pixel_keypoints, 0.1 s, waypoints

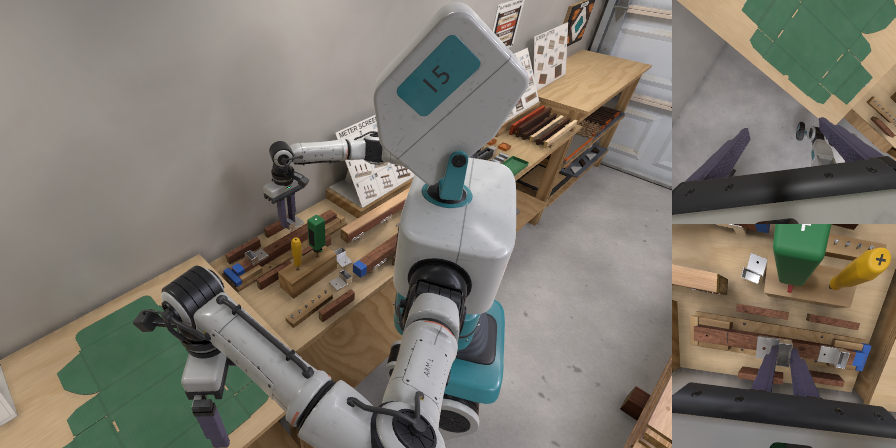R -161 -9 1380, 0 77 64, -71 45 -53, 23. L -179 289 687, 0 77 64, -2 -64 77, 128. Base. Camera 1020, -1 -77 -64

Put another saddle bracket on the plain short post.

R449456508454497503449501512 L379698499400699499384827499 B500500500
